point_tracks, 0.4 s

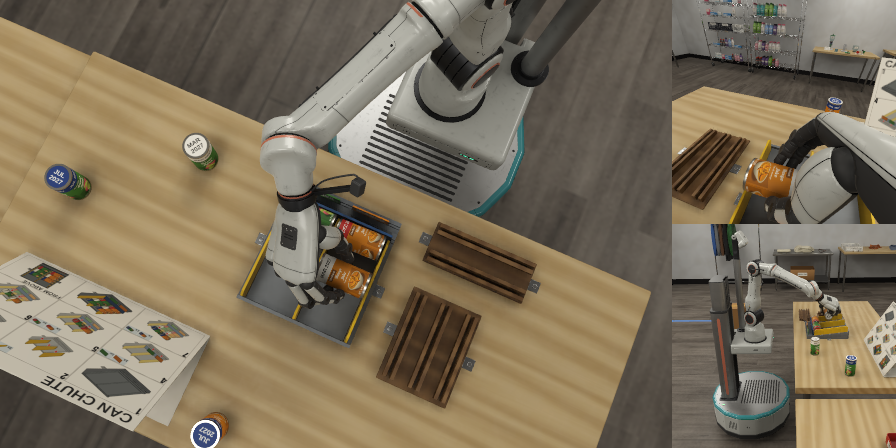R 5 96 1098, 45 34 82, -41 90 -15, 47, tips 21 30 177, 34 97 179, 8 98 178, -14 60 80, -31 60 72. Base. Camera 1220, 1 -16 -99
0: (305.8, 255.0, 1.000)
1: (344.8, 258.1, 1.104)
2: (330.1, 290.7, 1.093)
3: (0.021, 0.030, 0.177)
4: (0.034, 0.097, 0.179)
5: (0.008, 0.098, 0.178)
6: (-0.014, 0.060, 0.080)
7: (-0.031, 0.060, 0.072)
base: (0.000, 0.000, 0.000)

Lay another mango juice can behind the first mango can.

0: (306.0, 258.2, 1.038)
1: (342.5, 264.3, 1.141)
2: (331.4, 288.9, 1.133)
3: (0.022, 0.054, 0.171)
4: (0.032, 0.084, 0.175)
5: (0.008, 0.088, 0.175)
6: (-0.014, 0.060, 0.079)
